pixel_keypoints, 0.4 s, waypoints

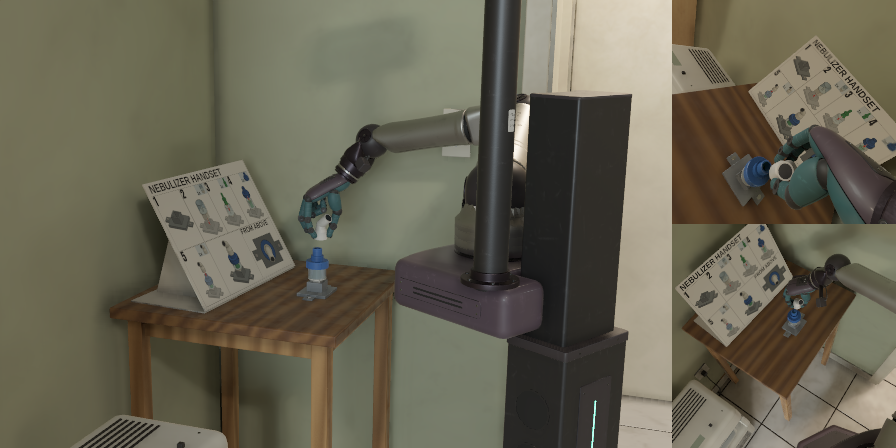R -35 18 2033, -2 97 22, -100 -1 -5, 19, tips 16 28 124, 24 61 126, 6 63 125, -10 42 56, -22 42 51. Camera 589, 1 -98 -21

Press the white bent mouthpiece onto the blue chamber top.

R483439496486517497476518494t502532488i497482493m500485494r500500500l500500499
